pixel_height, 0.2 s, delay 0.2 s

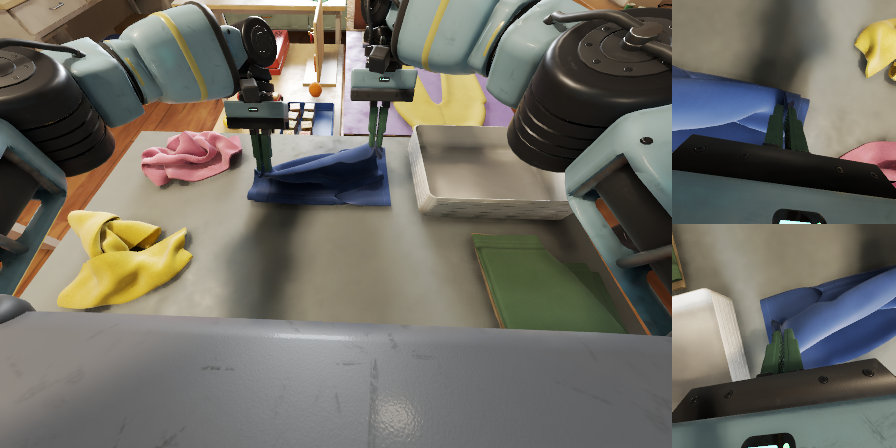R 82 310 384, -1 91 -41, -100 0 3, 4. L -155 352 355, -1 82 -57, -100 0 3, 5. Base. Camera 426, 0 86 51, 100 0 0

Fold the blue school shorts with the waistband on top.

R379135150488500500496 L259161096497500500495
